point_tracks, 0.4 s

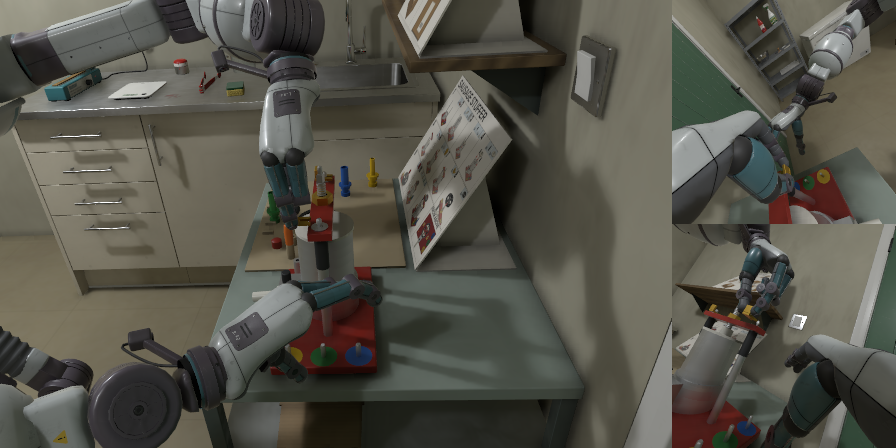R -9 141 641, 59 30 75, 60 -78 -16, 119, tips 21 -14 152, 30 130 154, 6 130 154. L -60 -19 677, 8 86 50, -9 -50 86, 3, tips 21 -41 153, 24 -74 155, 9 -56 79. Base. Camera 1419, -6 -86 -51
0: (264.0, 316.8, 0.551)
1: (297.0, 370.7, 0.652)
2: (360.9, 290.8, 0.630)
3: (0.021, -0.014, 0.152)
4: (0.030, 0.130, 0.154)
5: (0.006, 0.130, 0.154)
10: (279.1, 125.2, 0.617)
11: (291.0, 205.1, 0.687)
12: (291.2, 213.0, 0.667)
13: (0.021, -0.041, 0.153)
14: (0.024, -0.074, 0.155)
15: (0.009, -0.056, 0.079)
base: (0.000, 0.000, 0.000)

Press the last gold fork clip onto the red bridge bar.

0: (264.0, 316.9, 0.551)
1: (297.0, 370.7, 0.652)
2: (360.8, 290.9, 0.630)
5: (0.006, 0.130, 0.155)
10: (288.2, 129.3, 0.623)
11: (300.0, 210.0, 0.688)
12: (300.2, 216.5, 0.671)
13: (0.023, -0.054, 0.150)
14: (0.026, -0.060, 0.151)
15: (0.009, -0.055, 0.079)
